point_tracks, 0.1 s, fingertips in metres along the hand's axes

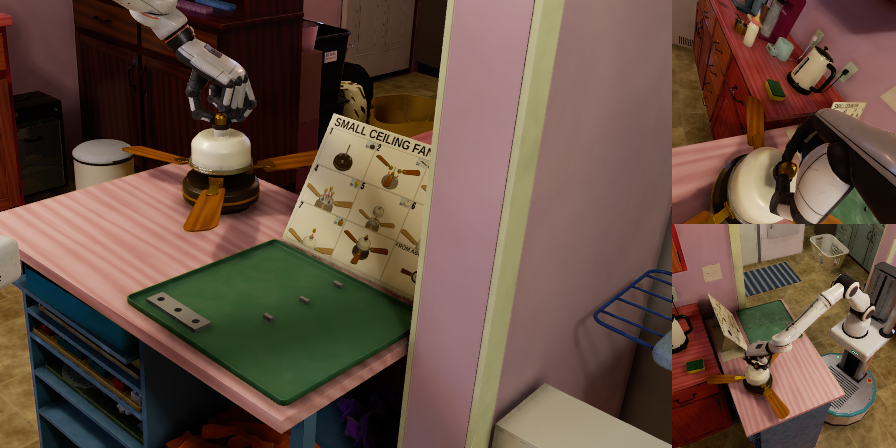R -248 -216 1807, -5 90 42, 100 7 -2, 9, tips 22 44 154, 27 86 155, 9 64 89, -14 61 80, -31 59 72. Base. Camera 765, 6 -90 -42
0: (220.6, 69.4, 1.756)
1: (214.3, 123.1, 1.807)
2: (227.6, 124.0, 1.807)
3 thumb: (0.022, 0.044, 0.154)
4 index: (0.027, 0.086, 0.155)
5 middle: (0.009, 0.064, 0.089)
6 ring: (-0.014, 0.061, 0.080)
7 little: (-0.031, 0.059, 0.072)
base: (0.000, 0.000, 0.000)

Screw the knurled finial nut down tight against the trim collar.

0: (219.8, 69.6, 1.752)
1: (212.9, 123.6, 1.802)
2: (227.5, 124.3, 1.803)
3 thumb: (0.022, 0.042, 0.154)
5 middle: (0.009, 0.063, 0.090)
6 ring: (-0.015, 0.061, 0.080)
7 little: (-0.030, 0.059, 0.073)
